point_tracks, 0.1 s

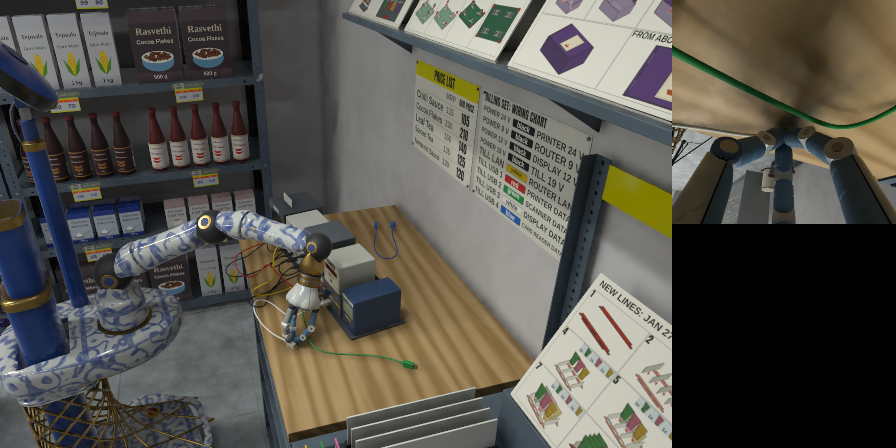R -113 299 1408, -26 95 14, 35 23 -91, 4, tips 0 -8 147, 7 4 146, -12 6 147. Base. Camera 1790, -2 -89 -46
0: (303.9, 293.5, 1.391)
1: (291.1, 334.0, 1.418)
2: (293.7, 337.9, 1.397)
3: (0.000, -0.008, 0.147)
4: (0.007, 0.004, 0.146)
5: (-0.012, 0.006, 0.147)
base: (0.000, 0.000, 0.000)

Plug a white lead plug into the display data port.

0: (297.5, 295.2, 1.371)
1: (290.2, 334.6, 1.414)
2: (292.2, 338.5, 1.396)
3: (0.000, -0.007, 0.146)
5: (-0.006, 0.001, 0.143)
